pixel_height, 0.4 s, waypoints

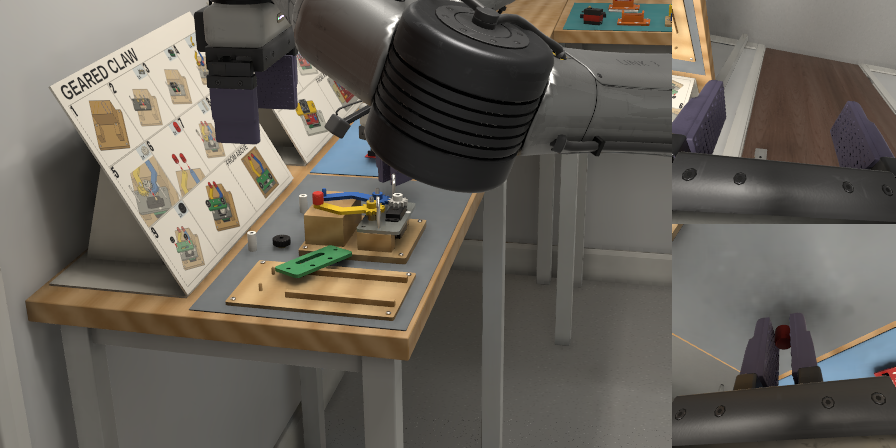R 63 565 1552, 0 100 0, -70 0 71, 14. L -83 290 973, 0 100 0, -28 0 -96, 94. Camera 605, -2 38 92, 100 4 0

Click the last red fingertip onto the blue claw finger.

R347163087500488500486 L256110315
